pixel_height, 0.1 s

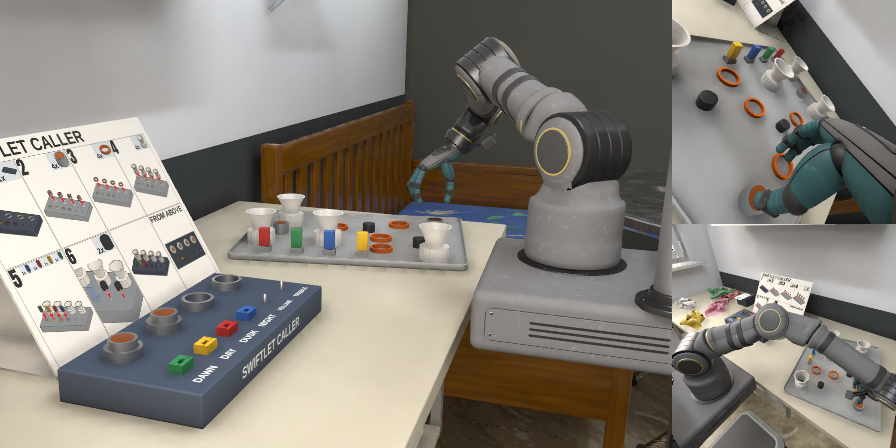R 208 319 1510, 0 100 -1, -100 0 -5, 46, tips 13 10 105, 20 68 105, 5 69 105. Base. Camera 395, 0 24 97, 100 -1 0

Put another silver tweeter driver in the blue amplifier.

R435204056501502501501t500499499i500500500m500499500 B500500500
